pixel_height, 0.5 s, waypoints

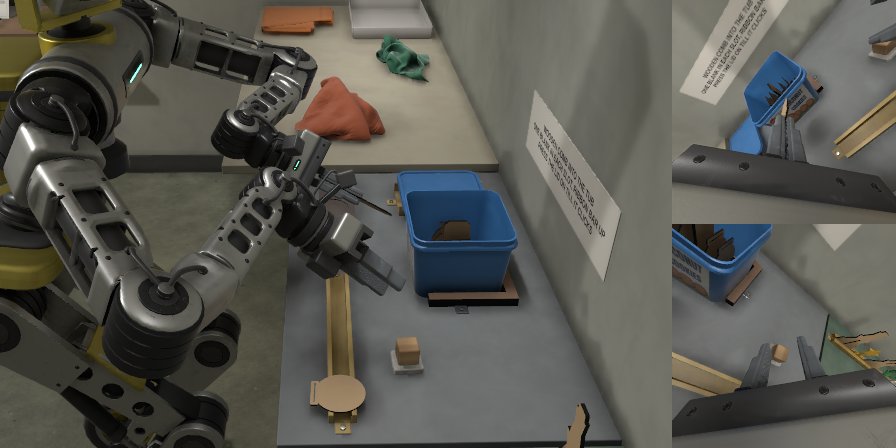R 73 596 800, 77 63 -8, 46 -64 -62, 37. L 29 560 984, 87 49 -4, -45 75 -48, 1. Base. Camera 716, 0 53 85, 100 0 0

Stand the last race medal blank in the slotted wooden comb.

R331340079464454465500 L399158206464453536499 B500500500
